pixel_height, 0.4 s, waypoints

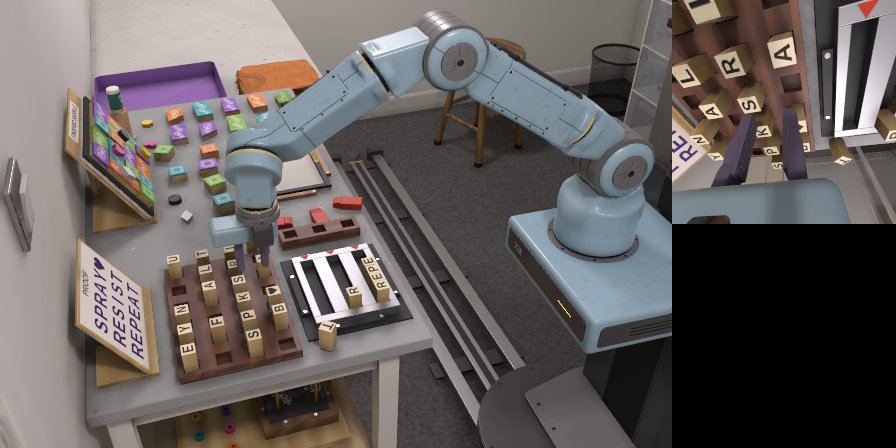R -144 724 918, -4 100 3, 96 3 28, 28. Base. Camera 794, -2 58 81, 100 3 0

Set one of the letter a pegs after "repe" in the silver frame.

R218268063495501501500 B500500500
